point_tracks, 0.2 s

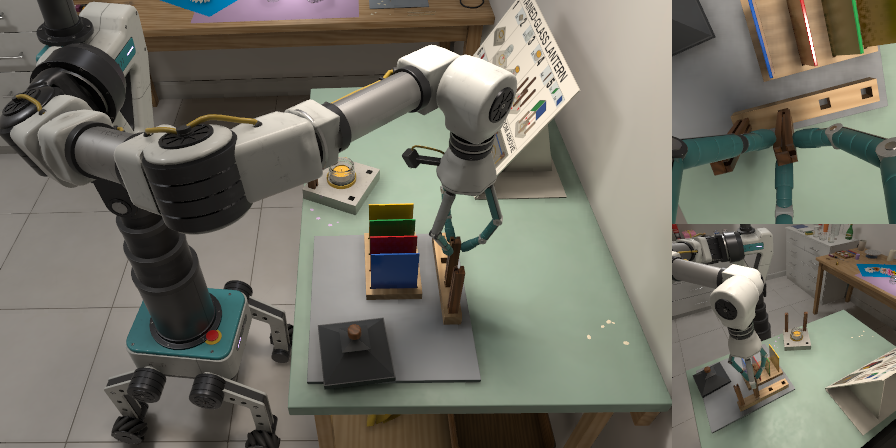R 196 34 945, 5 69 72, 71 -53 46, 16, tips 0 -15 199, 12 7 198, -12 7 198. Base. Camera 1705, -4 -69 -72
0: (462.4, 190.2, 0.858)
1: (447.2, 249.4, 0.937)
2: (460.7, 237.5, 0.953)
3: (0.000, -0.015, 0.199)
4: (0.012, 0.007, 0.198)
5: (-0.012, 0.007, 0.198)
base: (0.000, 0.000, 0.000)

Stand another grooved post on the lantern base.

0: (464.1, 177.8, 0.840)
1: (451.5, 236.5, 0.923)
2: (459.4, 229.6, 0.932)
3: (0.000, -0.011, 0.198)
4: (0.009, 0.005, 0.196)
5: (-0.009, 0.005, 0.197)
